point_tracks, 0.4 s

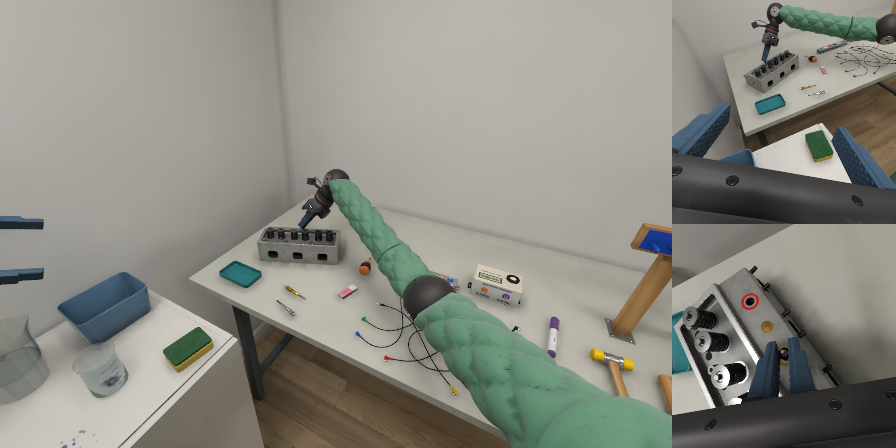R -118 -1 1082, -58 65 49, 48 -22 85, 11. L -534 42 528, 69 3 72, 51 69 -51, 110. Camera 636, 1 -86 -51
0: (320.8, 199.9, 1.023)
1: (300.0, 223.7, 1.069)
2: (304.9, 221.8, 1.095)
10: (-82.1, 249.1, 0.442)
11: (32.7, 275.3, 0.495)
12: (33.6, 221.3, 0.562)

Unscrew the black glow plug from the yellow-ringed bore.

0: (323.3, 199.1, 1.040)
1: (301.8, 223.4, 1.074)
2: (303.8, 222.0, 1.092)
